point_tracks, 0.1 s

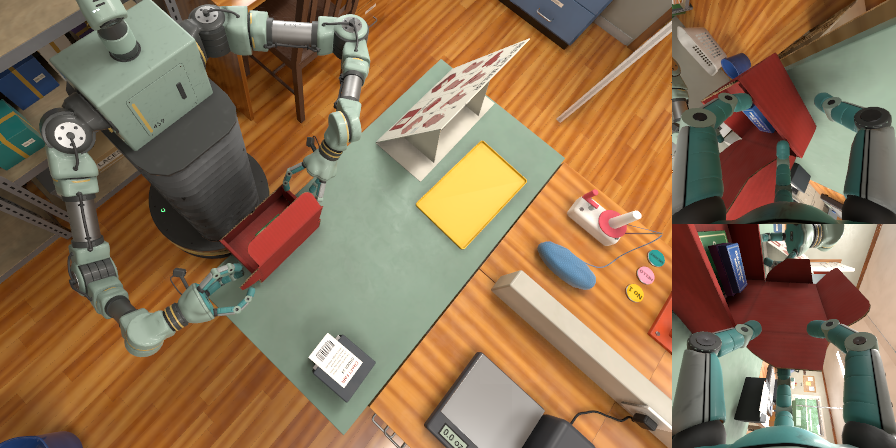R -228 132 900, 82 -48 30, 41 12 -90, 59, tips 0 -38 147, 33 19 146, -33 19 146. L -92 -86 1057, -48 64 60, 49 -37 79, 79, tips 0 47 147, 41 -26 147, -40 -25 147. Base. Camera 1919, 10 -29 -95
0: (193.9, 304.9, 0.863)
1: (237.7, 273.5, 0.936)
2: (243.5, 282.0, 0.864)
3: (0.000, -0.038, 0.147)
4: (0.033, 0.019, 0.146)
5: (-0.033, 0.019, 0.146)
10: (322.0, 161.2, 0.985)
11: (312.1, 187.5, 1.096)
12: (292.5, 198.1, 1.018)
13: (0.000, 0.047, 0.147)
14: (0.041, -0.026, 0.147)
15: (-0.040, -0.025, 0.147)
base: (0.000, 0.000, 0.000)

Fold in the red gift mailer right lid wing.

0: (188.2, 301.0, 0.865)
1: (232.2, 270.0, 0.938)
2: (237.7, 278.2, 0.866)
10: (320.8, 164.3, 0.997)
11: (310.5, 189.7, 1.104)
12: (293.9, 199.5, 1.040)
13: (0.000, 0.046, 0.147)
14: (0.039, -0.009, 0.147)
15: (-0.042, -0.013, 0.147)
base: (0.000, 0.000, 0.001)
